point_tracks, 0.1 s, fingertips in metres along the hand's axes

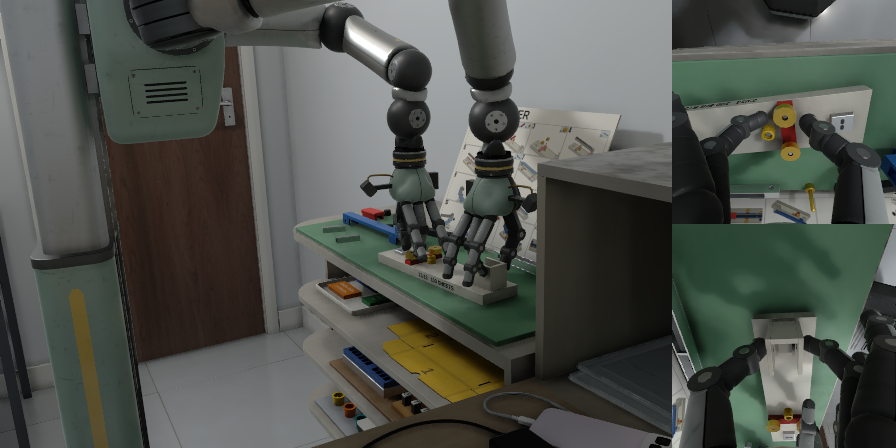R 256 64 1092, 6 97 25, -84 18 -51, 30, tips 0 -24 144, 23 78 145, 0 24 146, -23 78 145. L 139 39 1237, 5 97 23, -31 -20 93, 30, tips 0 24 144, 23 -98 133, 0 -23 147, -23 -102 129. Base. Camera 1203, -6 -97 -25
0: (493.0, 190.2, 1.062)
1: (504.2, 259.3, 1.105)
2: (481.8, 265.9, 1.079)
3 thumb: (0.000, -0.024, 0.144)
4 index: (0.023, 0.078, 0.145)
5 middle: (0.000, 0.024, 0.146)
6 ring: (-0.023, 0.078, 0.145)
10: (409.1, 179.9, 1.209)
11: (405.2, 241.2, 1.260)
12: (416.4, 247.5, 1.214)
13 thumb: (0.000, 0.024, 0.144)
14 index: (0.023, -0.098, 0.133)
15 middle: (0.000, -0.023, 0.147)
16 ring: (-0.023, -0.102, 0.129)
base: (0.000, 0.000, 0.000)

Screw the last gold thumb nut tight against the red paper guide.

0: (493.0, 190.1, 1.062)
1: (500.8, 260.3, 1.101)
2: (485.2, 264.9, 1.083)
3 thumb: (0.000, -0.012, 0.140)
5 middle: (0.000, 0.004, 0.139)
10: (409.4, 179.7, 1.209)
11: (402.6, 241.5, 1.257)
12: (419.2, 246.9, 1.216)
14 index: (0.023, -0.103, 0.128)
15 middle: (0.000, -0.023, 0.146)
16 ring: (-0.023, -0.102, 0.130)
